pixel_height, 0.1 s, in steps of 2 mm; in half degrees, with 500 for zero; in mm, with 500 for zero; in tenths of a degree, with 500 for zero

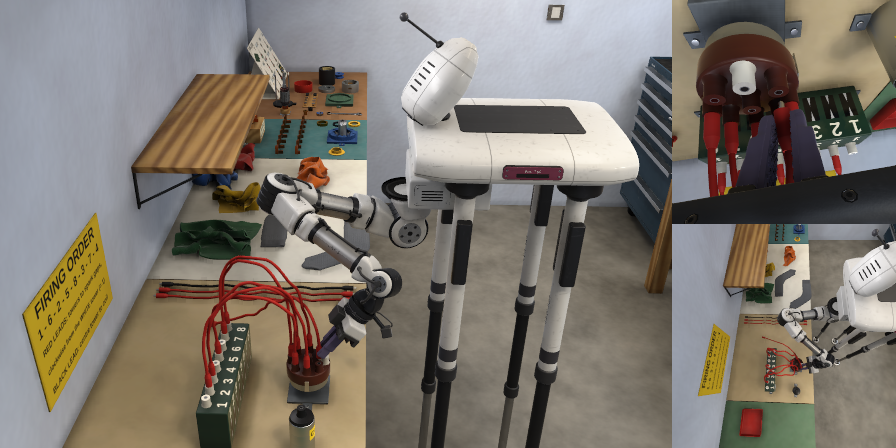R -33 1052 1274, -63 77 -9, 14 -1 -99, 12. Base. Camera 1202, 0 49 87, 100 0 0

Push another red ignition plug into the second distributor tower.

R321350073500500501488
